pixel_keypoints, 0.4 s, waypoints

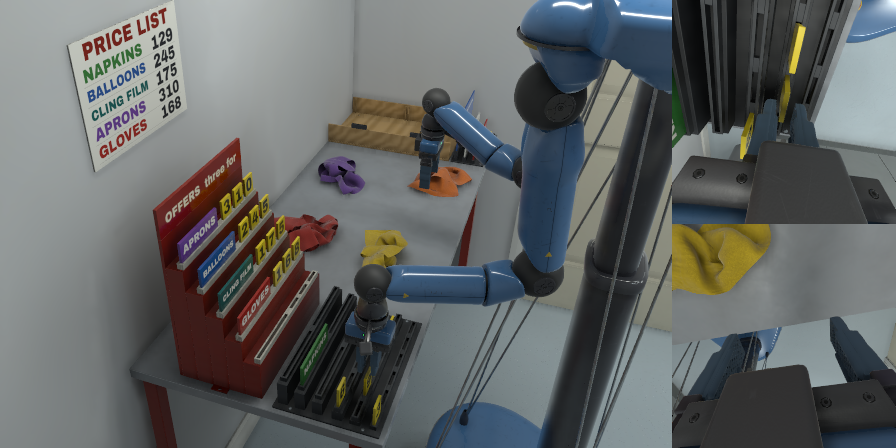R 265 -137 1854, -1 84 54, 34 -50 79, 94. L 69 303 1388, -2 84 54, 94 19 -28, 18. Base. Camera 1097, 1 -84 -54

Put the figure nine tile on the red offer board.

R595370500 L532661510539726510523719510 B500500500
